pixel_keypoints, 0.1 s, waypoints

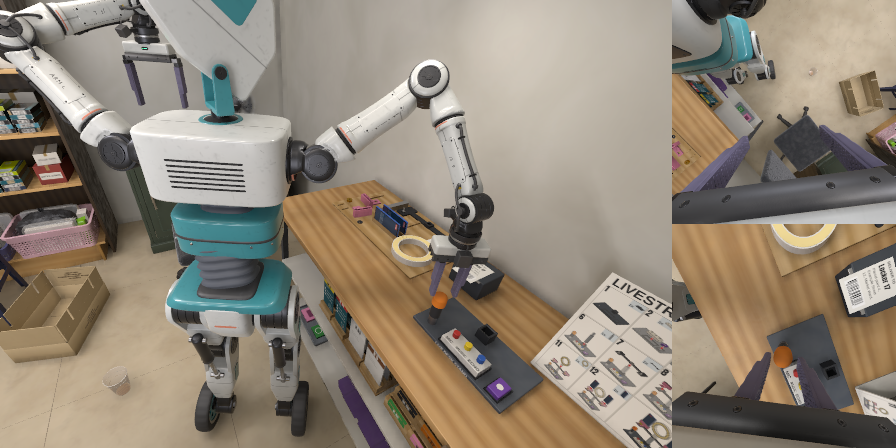R 289 179 803, -6 83 56, 100 7 0, 47. L -555 -390 960, -6 83 56, -100 -6 -2, 128. Base. Camera 720, 6 -83 -56

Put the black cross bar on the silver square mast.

R622526497597575503623580494 L317255501
